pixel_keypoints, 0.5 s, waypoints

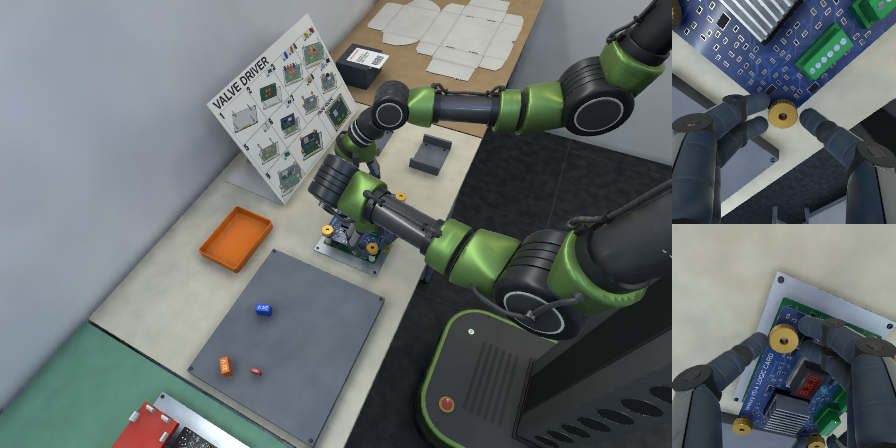R 48 -97 951, 5 58 81, 100 -3 -5, 26, tips 0 -22 146, 12 21 147, -12 21 147. L 79 48 844, 4 58 81, 98 -18 8, 26, tips 0 22 145, 12 -21 147, -12 -21 146. Base. Camera 766, -5 -58 -81

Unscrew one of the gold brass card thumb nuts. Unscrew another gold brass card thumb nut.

R518384500508439501529439500t500500500i500499500m500500500 L537481502547530500523535502t500500500i500501500m500500500 B500500500
